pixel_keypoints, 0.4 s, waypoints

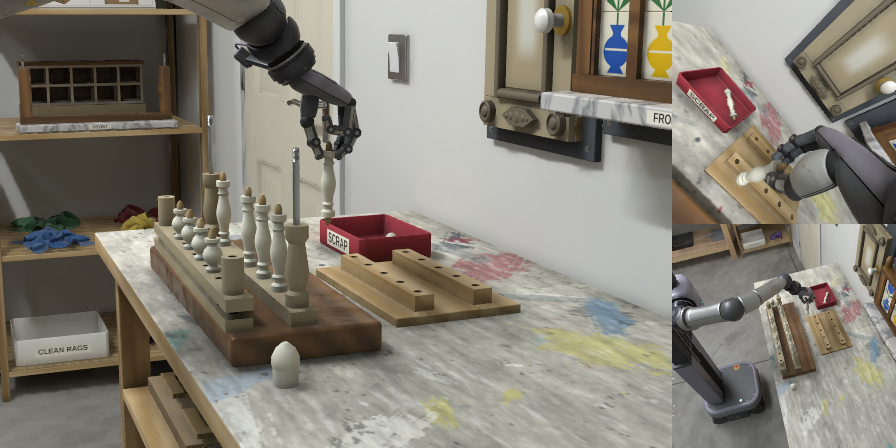R -11 -98 1398, 0 98 20, 94 -7 33, 12, tips 12 27 104, 20 51 105, 6 52 105, -8 31 55. Base. Camera 364, 0 -98 -20

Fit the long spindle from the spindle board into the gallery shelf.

R424258474417397476432396474t501513496i499493498m499494498r500500500 B500500500
